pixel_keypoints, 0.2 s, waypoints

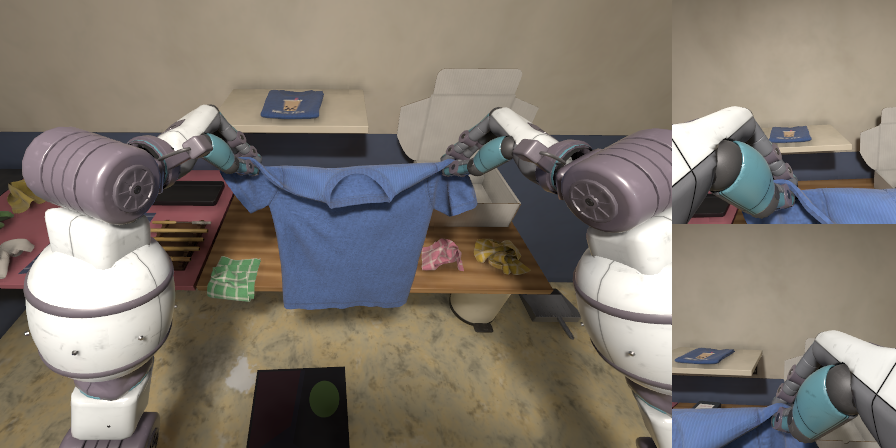R 206 -108 532, -46 21 86, 26 -90 36, 0, tips 21 46 154, 29 65 155, 6 60 154. L -151 -110 531, 44 22 87, 25 90 -36, 0, tips 18 -46 154, 31 -61 154, 6 -63 153. Base. Head 0 43. Camera 1504, 0 -73 -68

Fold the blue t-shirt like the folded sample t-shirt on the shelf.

R683358496615414496616400496t501518494i499488496m500496498 L355353495414412496413398496t504480493i499511495m500503499 B502500500 E499500
